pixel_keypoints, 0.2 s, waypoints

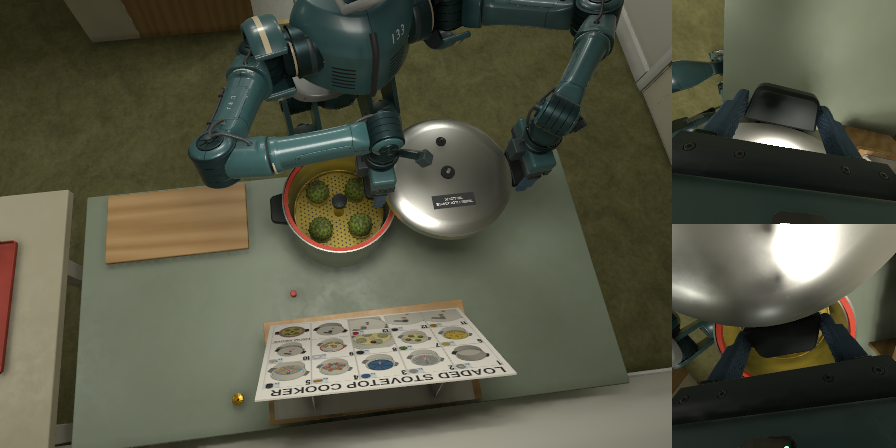R 84 -86 1012, -1 34 94, 13 93 -34, 80. L 395 -122 1026, 1 33 94, 14 93 -33, 80. Base. Camera 1962, 1 -34 -94

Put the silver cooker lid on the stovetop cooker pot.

R520421475510431475524486481 L667351499658420501640370496 B500500500
